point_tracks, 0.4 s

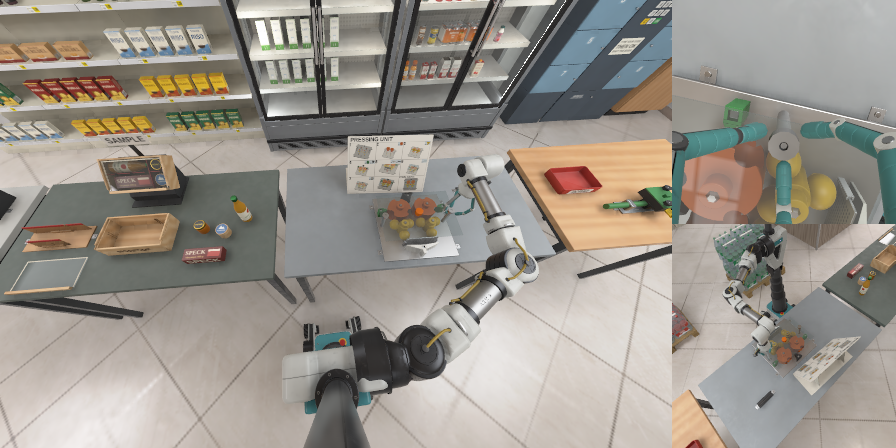R 549 -65 1061, 1 49 87, -20 86 -48, 37, tips 0 -25 200, 22 13 200, -22 12 199. Base. Camera 1014, -1 -48 -88
0: (463.3, 194.0, 0.957)
1: (450.5, 204.3, 1.075)
2: (451.0, 214.3, 1.048)
3: (0.000, -0.025, 0.200)
4: (0.022, 0.013, 0.200)
5: (-0.022, 0.012, 0.199)
base: (0.000, 0.000, 0.000)

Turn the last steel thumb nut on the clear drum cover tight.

0: (463.4, 194.1, 0.957)
1: (449.7, 204.2, 1.075)
2: (452.0, 214.4, 1.048)
